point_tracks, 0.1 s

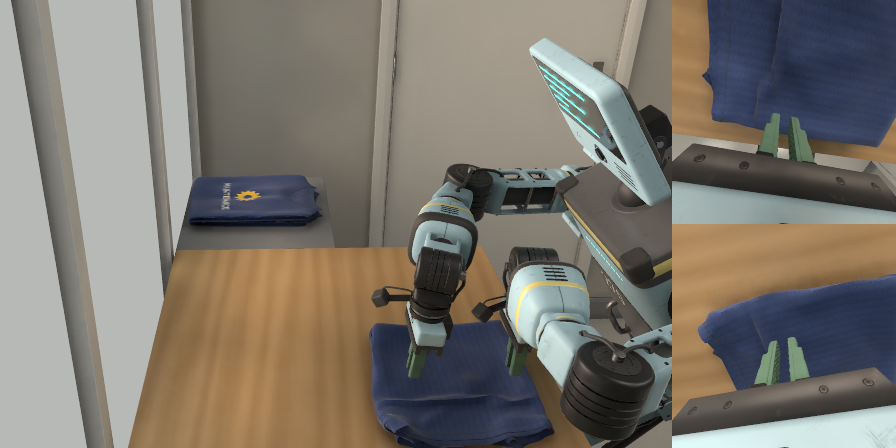R 140 256 1280, -13 86 49, -7 -50 86, 13. L 321 254 1289, -3 87 49, -7 -49 87, 14. Base. Camera 874, 3 -89 -45
0: (426.5, 312.3, 1.221)
1: (414.8, 372.4, 1.266)
2: (411.8, 359.9, 1.294)
10: (523.8, 309.9, 1.230)
11: (510.5, 357.7, 1.304)
12: (515.8, 370.1, 1.275)
base: (0.000, 0.000, 0.000)

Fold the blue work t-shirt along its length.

0: (426.6, 312.6, 1.221)
1: (414.9, 372.6, 1.265)
2: (411.9, 360.2, 1.294)
10: (524.0, 310.1, 1.230)
11: (510.6, 357.9, 1.303)
12: (515.9, 370.3, 1.274)
base: (-0.001, -0.022, -0.002)
